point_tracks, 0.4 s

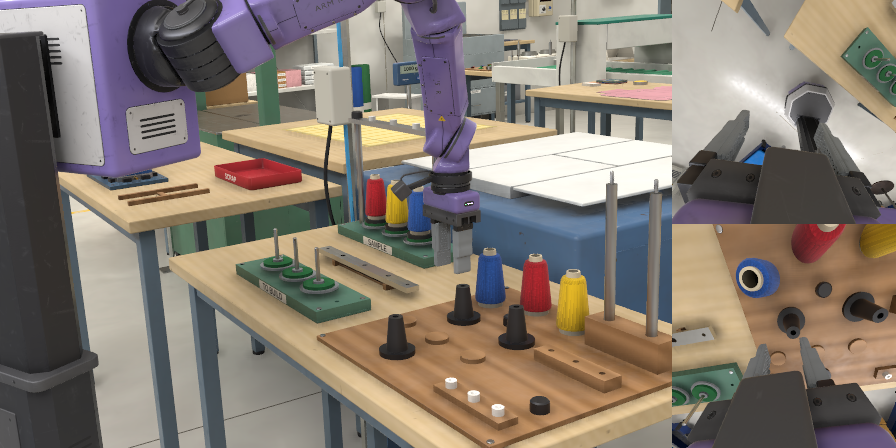R 193 63 1460, 5 97 25, 48 19 -85, 44. L -462 -246 1753, 6 97 25, 81 10 -58, 94. Base. Camera 534, -6 -97 -25
0: (449.7, 190.1, 1.430)
1: (439.8, 256.3, 1.487)
2: (462.8, 265.2, 1.432)
10: (95.8, 38.5, 1.723)
11: (122.5, 100.3, 1.720)
12: (85.1, 99.3, 1.786)
base: (0.000, 0.000, 0.000)

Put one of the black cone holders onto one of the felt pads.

0: (460.2, 199.4, 1.424)
1: (450.3, 265.6, 1.481)
2: (473.9, 274.7, 1.426)
10: (95.6, 38.6, 1.724)
11: (122.3, 100.4, 1.721)
12: (85.0, 99.4, 1.787)
